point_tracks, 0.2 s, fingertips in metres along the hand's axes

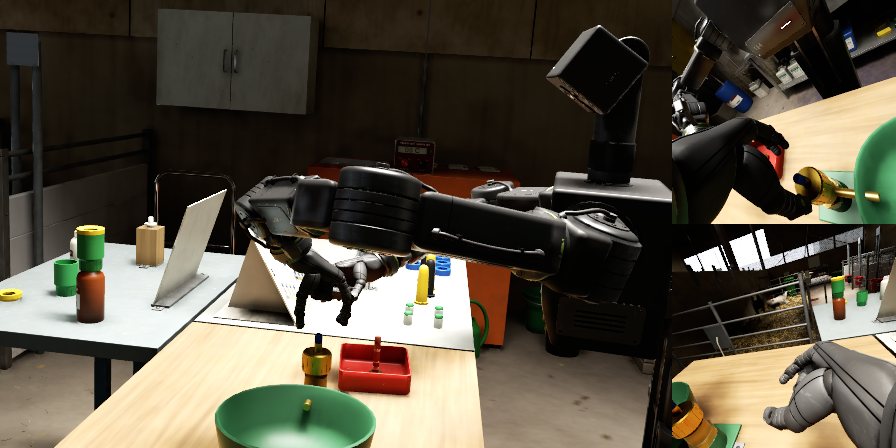R 1 134 1349, -32 69 -66, -94 -12 33, 19, tips 13 17 105, 13 62 106, 5 37 62, -9 34 55, -18 33 50. L -22 147 1163, -7 98 19, -88 3 -47, 59, tips 13 -4 105, 20 -75 106, 5 -75 105, -9 -34 54, -18 -33 48. Base. Camera 1339, 6 -98 -18
0: (355.5, 250.3, 1.427)
1: (345.8, 299.6, 1.342)
2: (325.1, 296.3, 1.355)
3 thumb: (0.013, 0.017, 0.105)
4 index: (0.013, 0.062, 0.106)
5 middle: (0.005, 0.037, 0.062)
6 ring: (-0.009, 0.034, 0.055)
7 little: (-0.018, 0.033, 0.050)
10: (325.7, 242.4, 1.141)
11: (297.6, 320.7, 1.144)
12: (343.1, 316.1, 1.181)
13 thumb: (0.013, -0.004, 0.105)
14 index: (0.020, -0.075, 0.106)
15 middle: (0.005, -0.075, 0.105)
16 ring: (-0.009, -0.034, 0.054)
17 little: (-0.018, -0.033, 0.048)
base: (0.000, 0.000, 0.000)

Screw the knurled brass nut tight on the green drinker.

0: (355.4, 250.3, 1.427)
1: (345.6, 299.6, 1.342)
2: (325.1, 296.3, 1.355)
4 index: (0.013, 0.061, 0.106)
10: (340.6, 229.7, 1.108)
11: (311.9, 310.5, 1.111)
12: (358.2, 305.9, 1.149)
